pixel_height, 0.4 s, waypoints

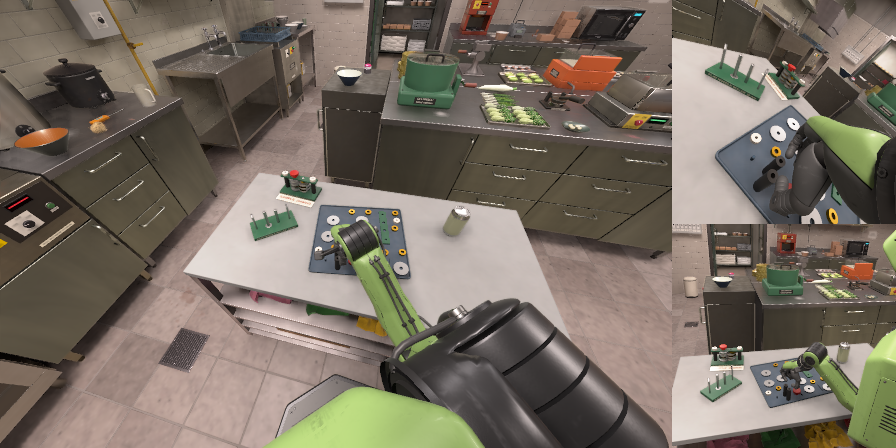R 10 560 379, 1 100 0, -19 0 98, 16, tips 17 25 106, 17 69 108, 6 44 74, -10 40 66. Head -28 49. Camera 634, 0 75 66, 100 0 0

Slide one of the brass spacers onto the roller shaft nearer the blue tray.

R355222064493532489504t500498500i499502500m500500500r500500500
